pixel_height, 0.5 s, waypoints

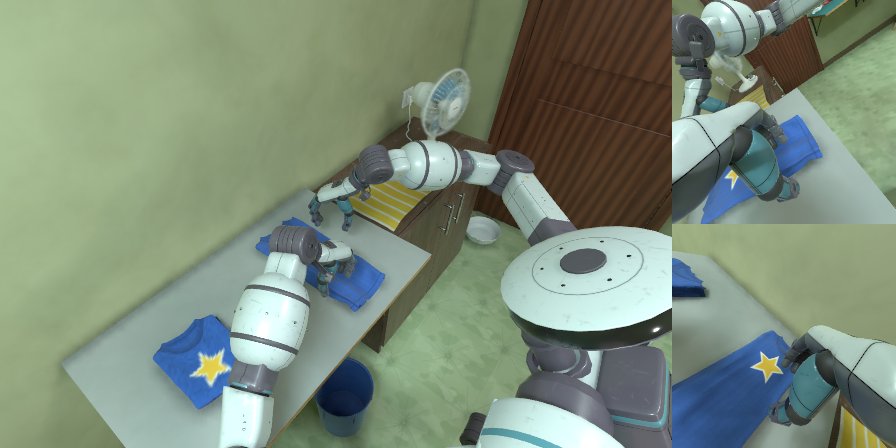R -17 845 902, -3 100 -6, -95 -1 32, 66, tips 21 15 153, 30 101 154, 6 101 154. L -6 846 676, -1 100 0, -62 0 -78, 67, tips 22 -14 153, 30 -101 154, 6 -101 154. Camera 970, 0 69 73, 100 0 0

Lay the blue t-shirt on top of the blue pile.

R331223118500500500502t500499500i500500500m500501500 L328275123500488499502t500501500i499499500m500500501
